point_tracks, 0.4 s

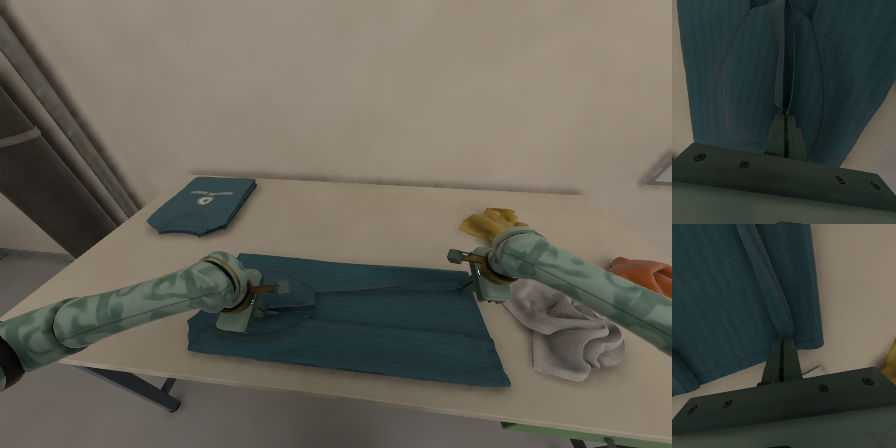R 336 163 572, 3 55 84, 11 -83 54, 2. L -179 200 519, 3 54 84, -11 84 -54, 2. Base. Head 7 40. Camera 1339, 0 -77 -64
0: (493.2, 269.5, 0.471)
1: (467.6, 291.3, 0.566)
2: (465.8, 282.7, 0.578)
10: (236.9, 295.4, 0.418)
11: (256.2, 314.6, 0.513)
12: (259.1, 304.5, 0.525)
base: (0.000, 0.000, 0.000)
head: (0.122, 0.699)

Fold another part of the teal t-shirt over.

0: (494.0, 271.3, 0.469)
1: (468.0, 292.5, 0.564)
2: (466.4, 284.7, 0.575)
10: (235.5, 298.3, 0.414)
11: (255.3, 316.6, 0.510)
12: (257.9, 307.5, 0.520)
head: (0.125, 0.699)
